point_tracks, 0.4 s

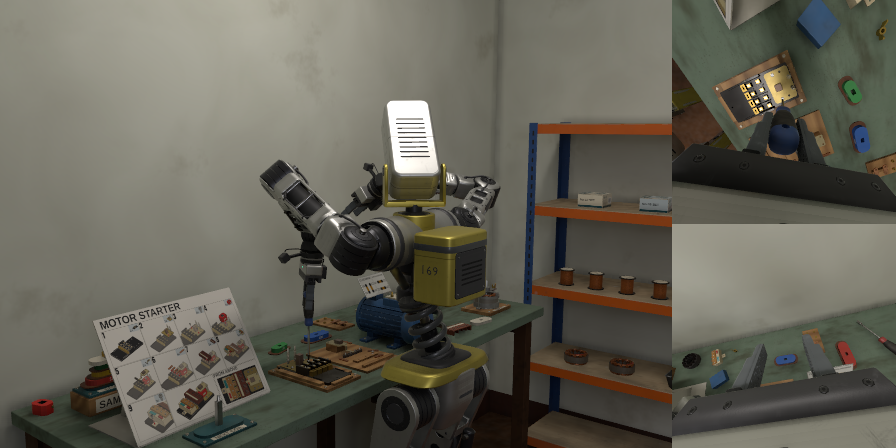R 49 -36 2287, -59 54 60, 66 -11 74, 50. L -82 228 2064, -9 99 12, -21 -13 97, 32. Base. Camera 717, 0 -99 -14
0: (373.8, 190.2, 2.215)
1: (343.1, 212.8, 2.261)
2: (357.4, 210.7, 2.313)
10: (310.1, 261.5, 2.050)
11: (304.9, 300.5, 2.090)
12: (308.1, 304.9, 2.039)
base: (0.000, 0.000, 0.000)

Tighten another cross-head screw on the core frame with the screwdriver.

0: (373.7, 190.2, 2.215)
1: (343.1, 212.8, 2.261)
2: (357.3, 210.7, 2.313)
10: (310.0, 264.2, 2.046)
11: (308.6, 303.1, 2.086)
12: (304.1, 306.7, 2.045)
